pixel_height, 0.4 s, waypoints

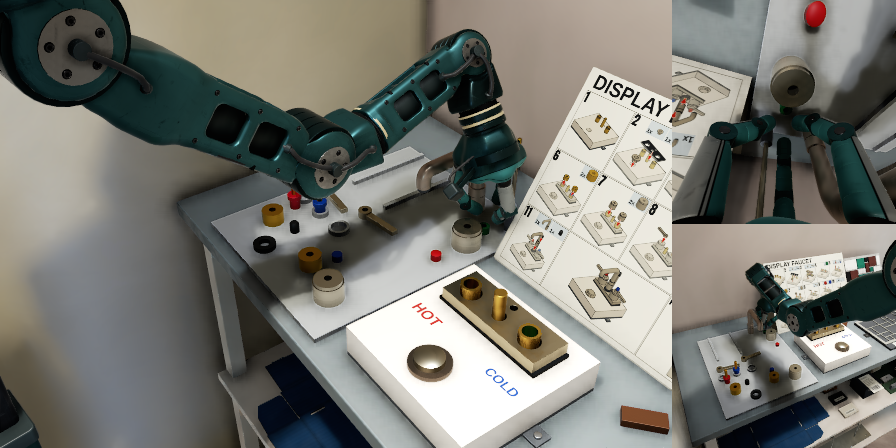R 207 647 911, 14 96 23, -36 -16 92, 23, tips 0 -21 152, 17 10 153, -17 10 152. Base. Camera 693, -2 59 80, 100 4 0

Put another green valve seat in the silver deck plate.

R484223016485501506501t500500500i500500500m500500500 B500500500
